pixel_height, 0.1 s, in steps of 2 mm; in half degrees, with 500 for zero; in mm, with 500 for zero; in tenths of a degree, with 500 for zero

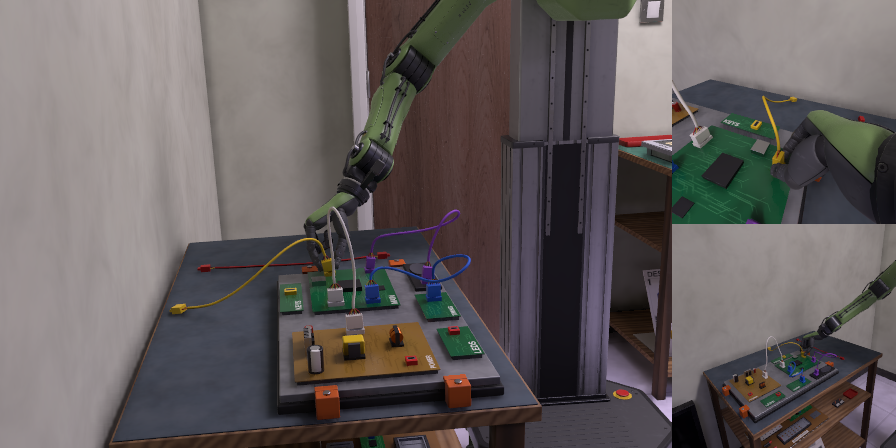R -35 436 1288, 6 88 -47, -99 0 -12, 2, tips 21 38 123, 16 64 125, 7 45 63, -10 43 56. Base. Camera 1271, -1 27 96, 100 5 0

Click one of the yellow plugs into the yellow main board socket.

R329268411506498502498t500538479i507458477m500500500r500500500 B500500500
